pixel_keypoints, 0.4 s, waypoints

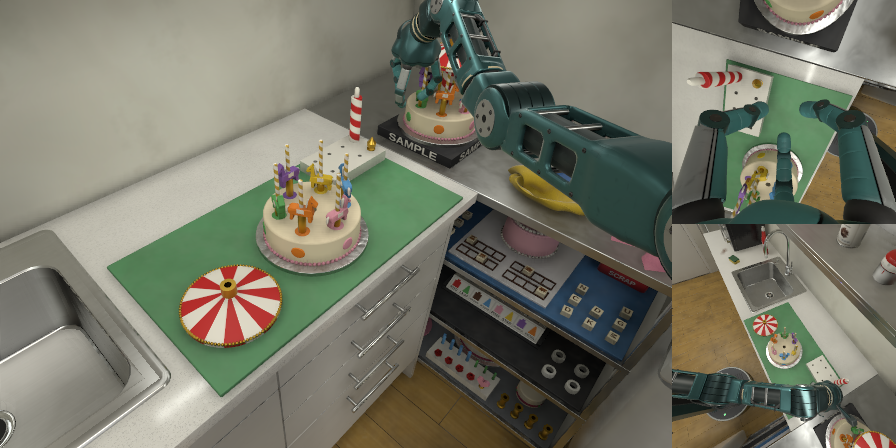R 161 -290 982, -3 60 80, 51 70 -50, 43, tips 0 -30 153, 26 15 153, -26 15 153. Base. Camera 654, 2 -75 -66

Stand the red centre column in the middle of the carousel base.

R578232505560293506578319502i500500500m500500500 B600500499
